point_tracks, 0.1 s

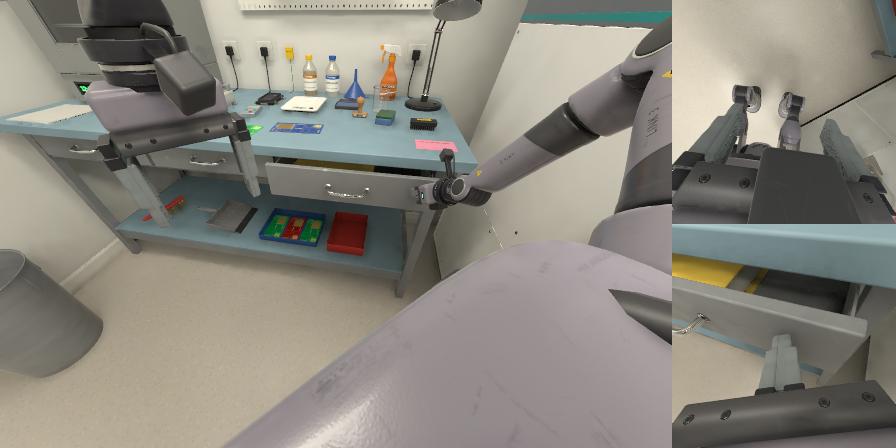R 241 -95 685, -22 -11 97, 95 -23 19, 0. L -154 -33 276, 0 74 67, 83 -38 42, 94. Camera 1194, 0 -74 -67
0: (441.5, 190.5, 0.569)
1: (411.7, 192.2, 0.683)
2: (417.5, 190.8, 0.687)
10: (155.9, 82.2, 0.195)
11: (254.0, 182.0, 0.300)
12: (154.1, 213.2, 0.252)

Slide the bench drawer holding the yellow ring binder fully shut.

0: (437.2, 187.5, 0.595)
1: (412.5, 185.9, 0.710)
2: (418.5, 185.4, 0.712)
10: (156.7, 82.2, 0.196)
11: (254.3, 181.9, 0.300)
12: (154.6, 213.0, 0.253)
